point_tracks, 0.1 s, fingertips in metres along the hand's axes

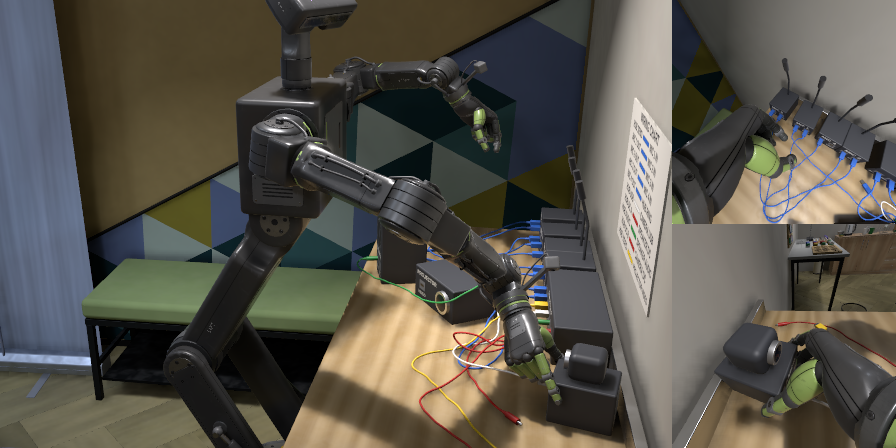R 396 276 1364, 60 80 3, -37 31 -87, 71, tips 15 -10 123, 14 107 123, 7 44 63, -10 42 56, -22 41 51. L 392 -195 1963, 19 96 -20, -75 1 -66, 13, tips 15 -27 124, 15 -67 125, 7 -43 74, -10 -40 66, -21 -39 60. Base. Camera 794, 0 -94 -35
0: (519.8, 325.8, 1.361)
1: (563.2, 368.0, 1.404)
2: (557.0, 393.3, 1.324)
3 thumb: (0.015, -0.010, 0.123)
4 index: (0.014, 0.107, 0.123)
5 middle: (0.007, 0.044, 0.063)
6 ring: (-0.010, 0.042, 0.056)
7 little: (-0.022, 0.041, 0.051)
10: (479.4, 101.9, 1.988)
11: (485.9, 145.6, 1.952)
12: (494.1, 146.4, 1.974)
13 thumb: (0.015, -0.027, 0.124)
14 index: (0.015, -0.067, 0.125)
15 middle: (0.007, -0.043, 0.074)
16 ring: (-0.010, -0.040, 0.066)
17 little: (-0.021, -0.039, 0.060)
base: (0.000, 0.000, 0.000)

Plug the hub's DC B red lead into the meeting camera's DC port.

0: (521.7, 326.2, 1.361)
1: (562.1, 367.3, 1.408)
2: (562.5, 388.6, 1.341)
3 thumb: (0.016, 0.006, 0.127)
4 index: (0.015, 0.087, 0.128)
5 middle: (0.007, 0.045, 0.063)
7 little: (-0.021, 0.041, 0.051)
10: (479.3, 101.8, 1.987)
11: (485.8, 145.6, 1.952)
12: (493.9, 146.3, 1.973)
13 thumb: (0.015, -0.026, 0.124)
14 index: (0.014, -0.067, 0.125)
15 middle: (0.006, -0.044, 0.074)
base: (0.000, 0.000, -0.001)
